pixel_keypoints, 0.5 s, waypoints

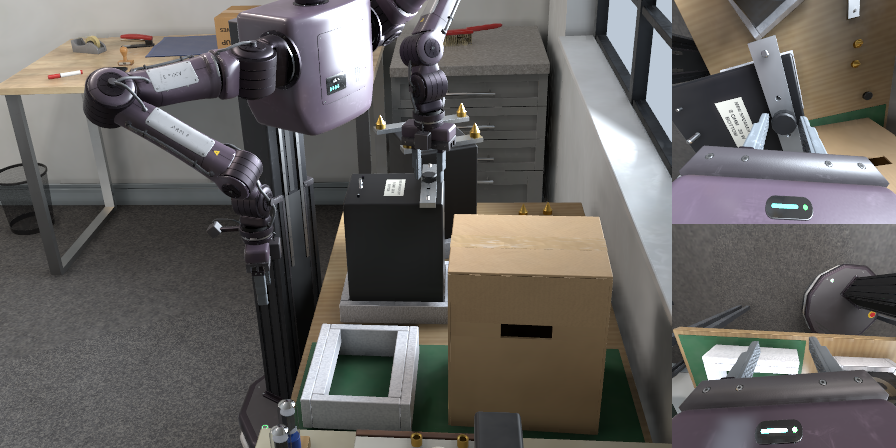R -151 137 1746, 7 89 45, -1 -45 89, 70. L 209 -111 1867, 6 89 45, 89 16 -42, 43. Base. Camera 1790, -7 -89 -45

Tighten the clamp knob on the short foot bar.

L591350500601419516580431485 B500500500
